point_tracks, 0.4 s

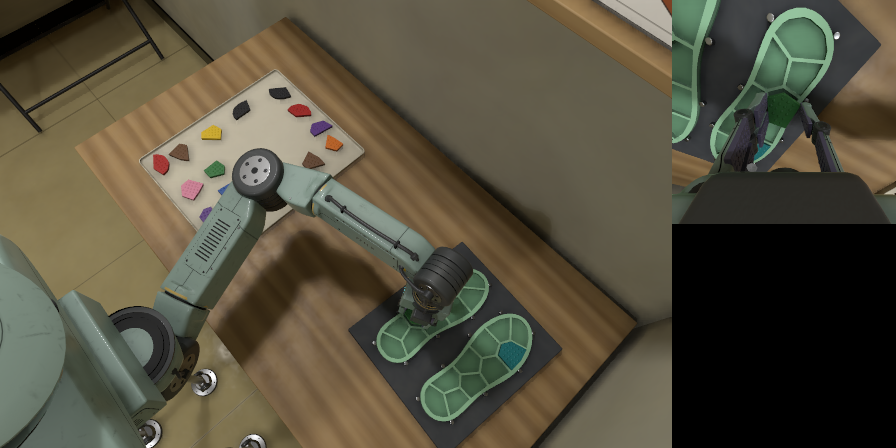R 163 179 913, 0 40 92, -93 -33 14, 41. Base. Camera 962, 0 -40 -91
0: (426.4, 296.0, 0.803)
1: (429.7, 316.2, 0.909)
2: (400.9, 305.6, 0.917)
base: (0.000, 0.000, 0.000)

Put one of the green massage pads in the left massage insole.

0: (425.7, 298.2, 0.811)
1: (426.8, 317.1, 0.917)
2: (402.7, 308.3, 0.924)
